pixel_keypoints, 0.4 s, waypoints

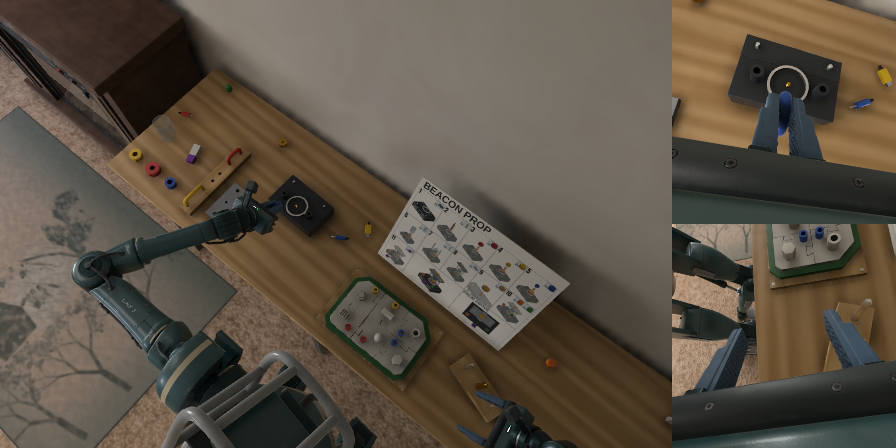R 308 425 1076, -57 -9 82, 57 -76 31, 76. L -166 -47 1312, 45 -24 86, 78 57 -25, 11. Base. Camera 1324, -1 -39 -92

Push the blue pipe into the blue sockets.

R681816500624808500645751500 L457542462483526466477519464
